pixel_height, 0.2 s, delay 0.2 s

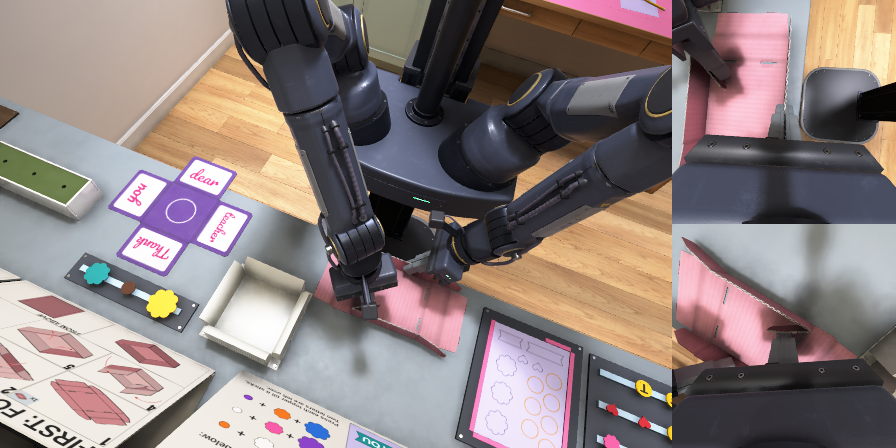R 125 724 262, 23 97 -9, -95 21 -22, 0. L 217 719 335, -51 86 8, 35 12 93, 1. Base. Camera 745, 7 86 51, 100 -9 0

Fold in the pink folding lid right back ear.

R374304045503516497500 L410266026500500500499 B500500500
